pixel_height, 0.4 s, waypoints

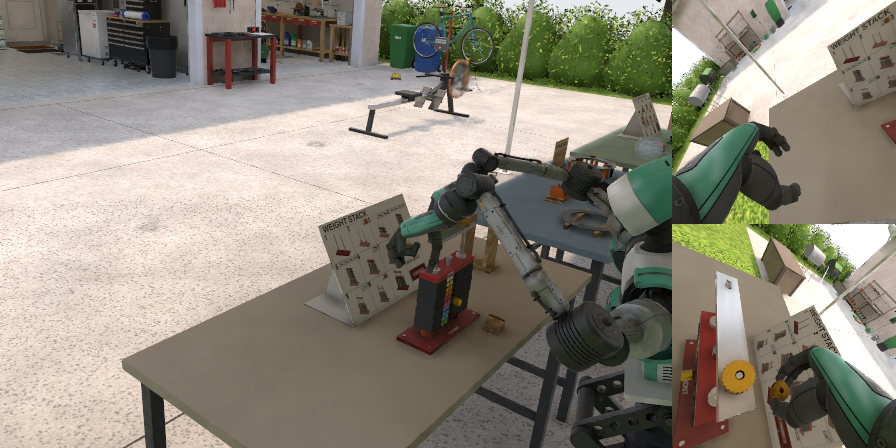R 342 644 1643, 0 100 1, -99 0 -17, 23, tips 15 27 124, 24 65 125, 6 65 125, -10 42 56, -22 42 51. L 195 547 1174, 0 100 0, 91 0 -42, 48, tips 15 -15 124, 24 -78 126, 6 -78 125, -10 -41 66, -21 -39 60. Base. Camera 907, 2 37 93, 100 -5 0

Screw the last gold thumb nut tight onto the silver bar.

R439213342500454501486t501512497i499493498m500494498r499500501l501499501 L414263361500500500499t500501500m500500500r500500500l500500500 B500500500
